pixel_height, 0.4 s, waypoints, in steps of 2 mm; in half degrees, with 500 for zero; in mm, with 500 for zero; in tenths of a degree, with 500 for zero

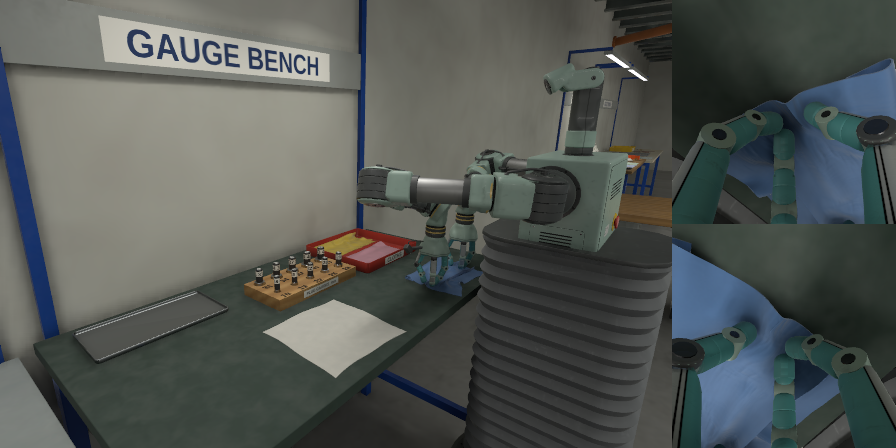R 431 495 1293, -1 100 0, 73 1 -68, 20, tips 0 -34 149, 8 5 147, -9 5 146. L 298 496 1149, 0 100 1, -74 0 68, 15, tips 0 27 148, 9 -5 146, -8 -4 146. Base. Camera 1372, 0 26 97, 100 0 0

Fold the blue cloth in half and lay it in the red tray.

R461265436499500498482t500512498i501500500m500500500 L432281437498500499485t500491499i500500500m500499501 B500500500
